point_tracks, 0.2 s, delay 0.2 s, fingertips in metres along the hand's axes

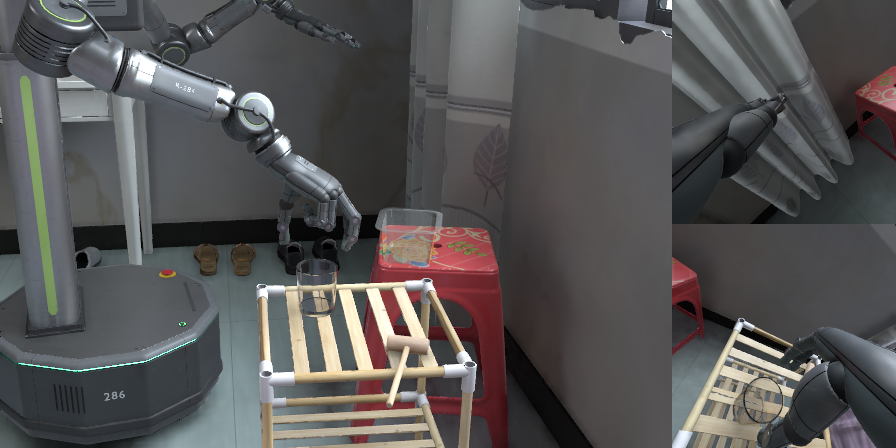R -36 25 1434, -1 94 35, 99 6 -12, 94, tips 18 0 148, 28 111 149, 7 111 149, -12 48 79, -25 46 71. L -57 -485 2400, 18 94 28, -97 13 19, 35, tips 66 -123 88, 32 -171 115, 5 -182 121, -21 -173 116, -48 -146 101. Camera 1205, 1 -94 -35
0: (314.9, 171.9, 1.392)
1: (283.2, 235.0, 1.441)
2: (346.5, 238.7, 1.427)
3 thumb: (0.018, 0.000, 0.148)
4 index: (0.028, 0.111, 0.149)
5 middle: (0.007, 0.111, 0.149)
6 ring: (-0.012, 0.048, 0.079)
7 little: (-0.025, 0.046, 0.071)
10: (308.1, 18.9, 2.366)
11: (307.0, 61.4, 2.405)
12: (324.9, 58.2, 2.395)
13 thumb: (0.066, -0.123, 0.088)
14 index: (0.032, -0.171, 0.115)
15 middle: (0.005, -0.182, 0.121)
16 ring: (-0.021, -0.173, 0.116)
17 little: (-0.048, -0.146, 0.101)

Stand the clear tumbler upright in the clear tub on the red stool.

0: (315.7, 180.3, 1.396)
1: (283.8, 242.8, 1.445)
2: (347.1, 246.8, 1.431)
3 thumb: (0.018, -0.001, 0.148)
5 middle: (0.007, 0.112, 0.149)
10: (316.9, 27.0, 2.296)
11: (321.2, 70.7, 2.329)
12: (337.4, 65.5, 2.301)
14 index: (0.032, -0.171, 0.114)
16 ring: (-0.021, -0.172, 0.117)
17 little: (-0.047, -0.146, 0.101)
